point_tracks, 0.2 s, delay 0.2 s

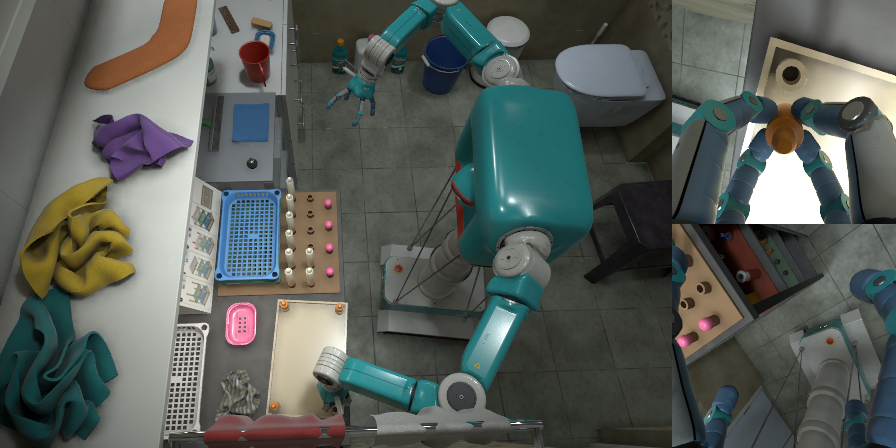R 47 -361 1367, -35 55 76, 92 4 40, 126, tips 0 -75 122, 58 0 123, 0 77 121, -58 0 123. L -2 463 1153, 4 64 77, -52 67 -53, 17, tips 0 16 123, 15 0 123, 0 -15 123, -16 0 123. Base. Camera 1316, 1 -42 -91
0: (365.1, 78.3, 1.276)
1: (328.4, 105.4, 1.337)
2: (370.1, 112.0, 1.396)
3: (0.000, -0.075, 0.122)
4: (0.058, 0.000, 0.123)
5: (0.000, 0.077, 0.121)
6: (-0.058, 0.000, 0.123)
10: (332.2, 380.2, 1.062)
11: (330.7, 402.7, 1.144)
12: (338.0, 390.4, 1.163)
13: (0.000, 0.016, 0.123)
14: (0.015, 0.000, 0.123)
15: (0.000, -0.015, 0.123)
16: (-0.016, 0.000, 0.123)
base: (0.000, 0.000, 0.000)

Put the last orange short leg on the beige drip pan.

0: (365.1, 78.3, 1.276)
1: (328.4, 105.4, 1.338)
2: (370.1, 112.0, 1.396)
4: (0.057, 0.000, 0.123)
6: (-0.057, 0.000, 0.123)
10: (330.8, 387.4, 1.058)
11: (331.7, 406.8, 1.144)
12: (335.7, 399.2, 1.156)
13: (0.000, 0.007, 0.119)
14: (0.004, 0.001, 0.118)
15: (0.000, -0.002, 0.117)
16: (-0.006, 0.001, 0.118)
